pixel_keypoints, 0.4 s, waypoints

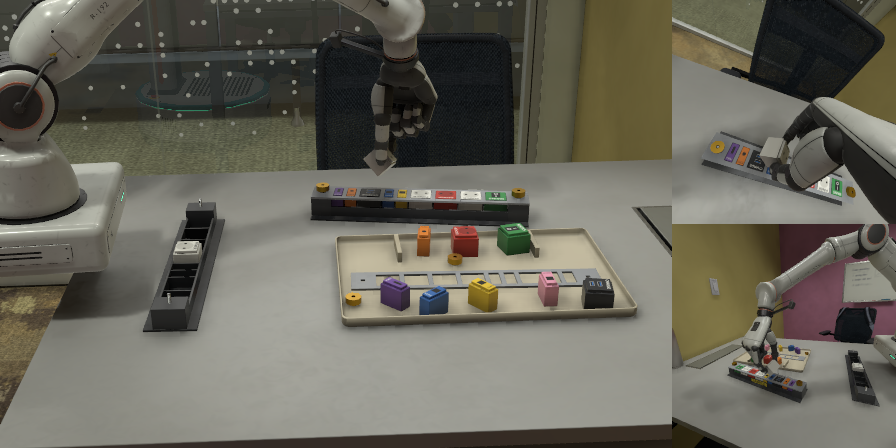R 96 -137 1806, -12 97 19, 27 -15 95, 23, tips 21 36 176, 21 95 178, 10 64 89, -14 61 79, -31 59 72. Base. Camera 741, -2 -91 -41

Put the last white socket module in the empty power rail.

R495309522469391509475396501t501517496i503484496m500500500r500500500l501500500
